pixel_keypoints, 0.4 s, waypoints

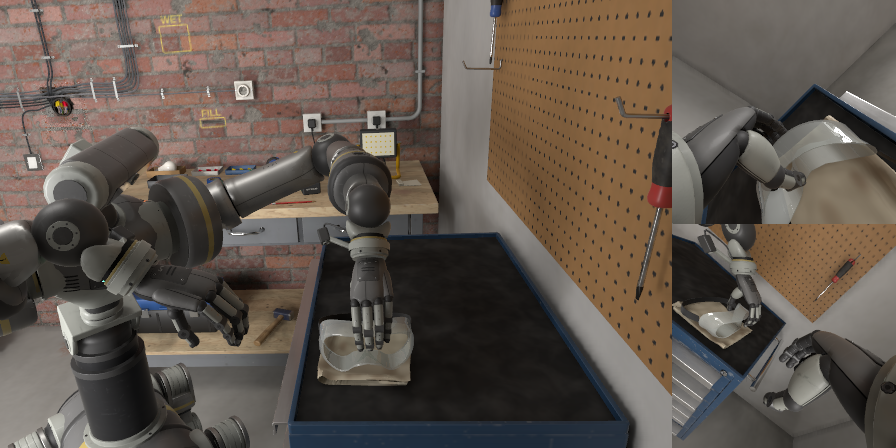R -149 135 602, 25 88 41, 97 -24 -8, 45, tips 13 10 104, 18 68 105, 3 68 105, -11 69 102, -23 70 92. L 45 170 772, 8 94 34, 9 -35 93, 55, tips 12 -6 104, 18 -74 105, 3 -73 105, -11 -74 102, -23 -74 92. Camera 508, -5 -93 -36

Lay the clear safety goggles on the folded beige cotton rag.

R342538499356670499403653500t500500500i500500500m500500500r500500500l500500500 L522545494528630497526670491t500501500i500501500m500500500r500500500l500498500
